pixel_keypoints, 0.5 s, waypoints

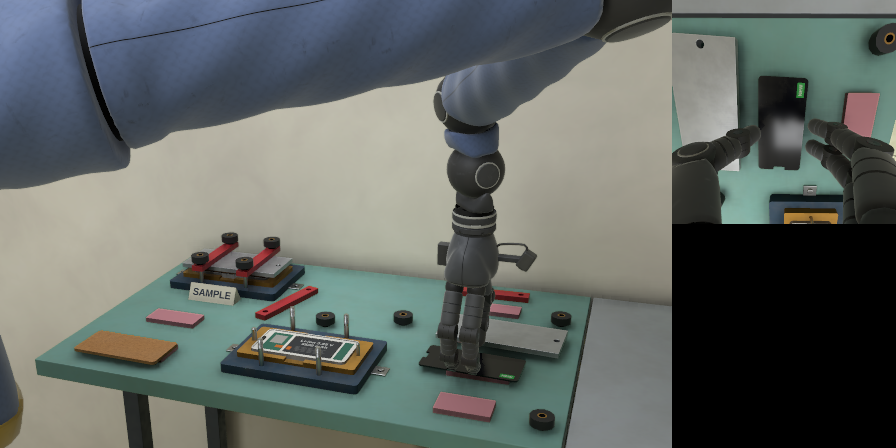R 194 176 1181, 2 95 32, -40 30 -87, 60, tips 0 -42 176, 15 40 178, -15 40 178. Base. Camera 1376, -2 -95 -31

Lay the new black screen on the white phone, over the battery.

R637570503639671498628700507t500508500i500494500m500492500 B500500500
